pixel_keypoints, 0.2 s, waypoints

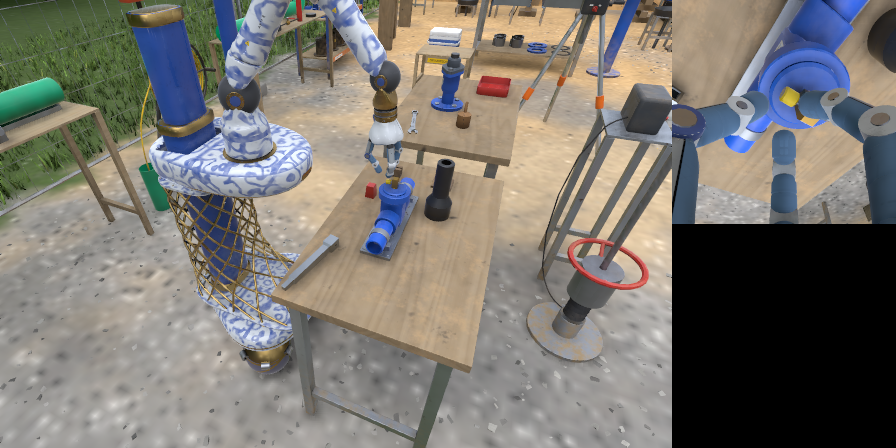R 142 -155 1032, 10 78 61, 94 14 -32, 25, tips 0 -21 147, 18 10 147, -18 10 147. Base. Camera 1433, -2 -77 -64

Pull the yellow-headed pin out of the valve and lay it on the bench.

R547366513542424510555426512t500505500i495498500m505497500 B500500500
